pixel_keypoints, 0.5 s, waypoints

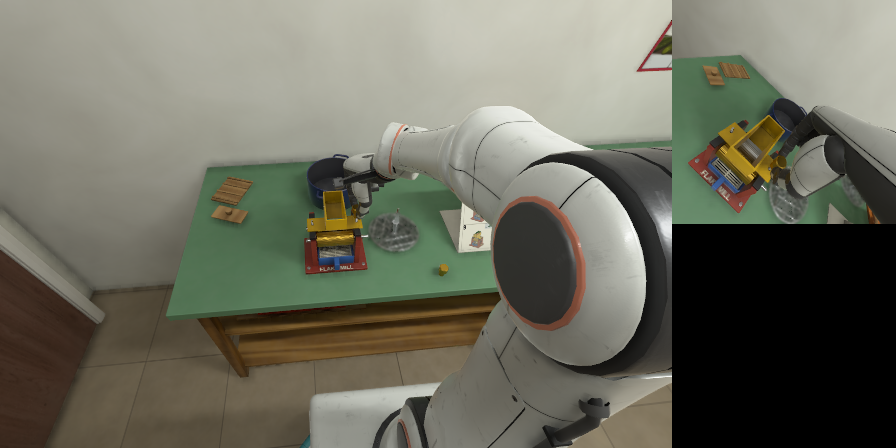R 56 -44 814, 0 66 75, -30 -71 63, 9, tips 23 46 176, 23 87 178, 9 64 89, -15 61 80, -31 59 72. Base. Head -5 48. Camera 767, 0 -67 -74

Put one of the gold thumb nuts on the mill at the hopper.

R523424511521482514519474507t501513497i501488496m500499500r500500500l501500501 B500500500
